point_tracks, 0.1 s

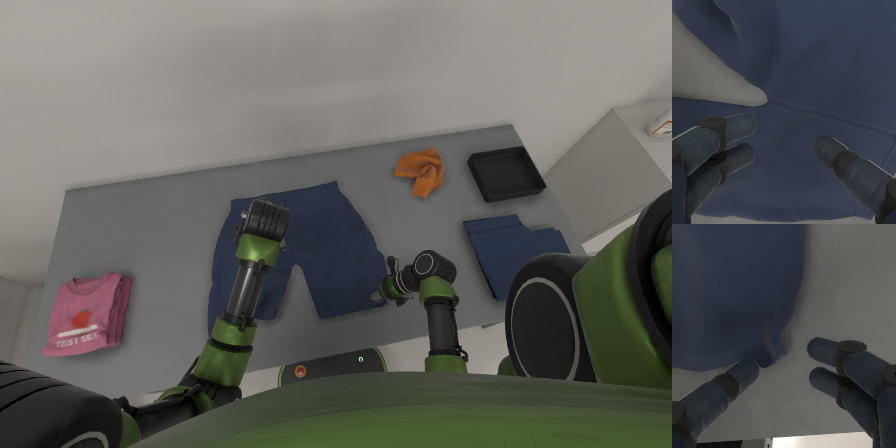R 154 215 912, 0 44 90, 98 -16 8, 33, tips 0 -26 146, 12 24 147, -12 24 147. L -164 36 843, 0 44 90, -40 -82 40, 38, tips 0 28 145, 12 -27 147, -12 -27 147. Base. Camera 963, 0 -44 -90
0: (395.3, 286.2, 0.804)
1: (379.2, 298.7, 0.909)
2: (396.9, 295.4, 0.914)
3: (0.000, -0.026, 0.146)
4: (0.012, 0.024, 0.147)
5: (-0.012, 0.024, 0.147)
10: (265.1, 215.8, 0.735)
11: (270.6, 227.4, 0.855)
12: (277.5, 245.7, 0.831)
13: (0.000, 0.028, 0.145)
14: (0.012, -0.027, 0.147)
15: (-0.012, -0.027, 0.147)
base: (0.000, 0.000, 0.000)

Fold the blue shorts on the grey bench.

0: (395.1, 277.9, 0.786)
1: (378.1, 291.5, 0.892)
2: (397.3, 288.6, 0.896)
4: (0.012, 0.026, 0.147)
5: (-0.012, 0.026, 0.147)
10: (265.1, 215.7, 0.735)
11: (270.6, 227.3, 0.855)
12: (277.5, 245.6, 0.831)
13: (0.000, 0.029, 0.145)
14: (0.012, -0.028, 0.147)
15: (-0.012, -0.028, 0.147)
